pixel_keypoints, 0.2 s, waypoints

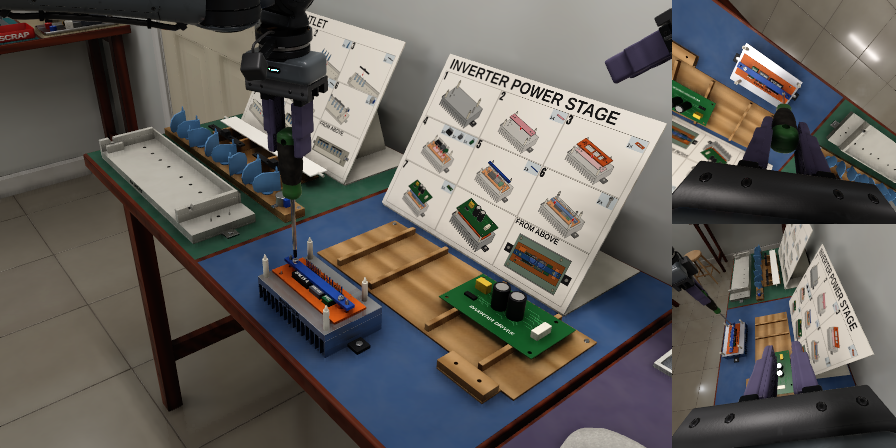R 329 -179 728, -46 24 86, 80 -31 52, 22. L -62 -108 865, 1 85 52, -87 -25 43, 31. Base. Camera 601, -1 -86 -51

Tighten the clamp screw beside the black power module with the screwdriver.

R877177500778267500799257500 L450248502438377492469381512 B500500500
